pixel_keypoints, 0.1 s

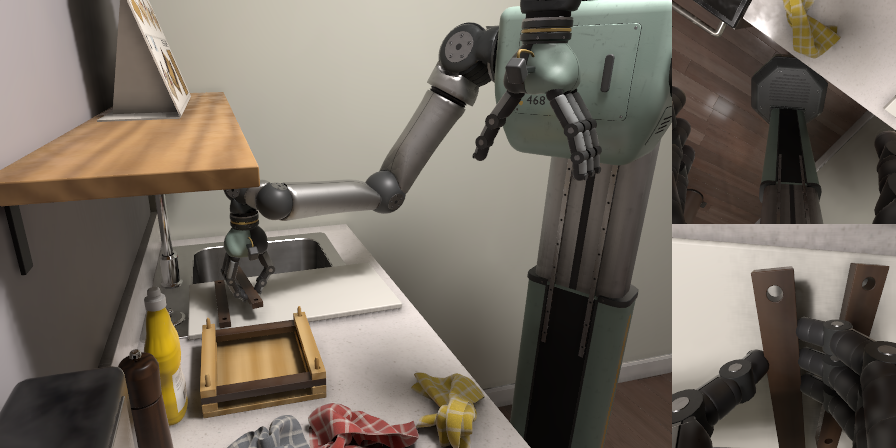R -191 142 1067, 0 95 33, -91 14 -38, 18, tips 0 -19 145, 23 16 146, 0 16 147, -23 17 147. L 267 -92 664, 1 94 33, -70 -23 67, 126, tips 0 76 145, 23 -74 147, 0 -74 147, -23 -74 147. Base. Camera 1465, -1 -94 -33

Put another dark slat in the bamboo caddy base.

R411510489419585489410588491t500527486i500485494m500484493r500484494 L703261500644389500748410500 B500500500
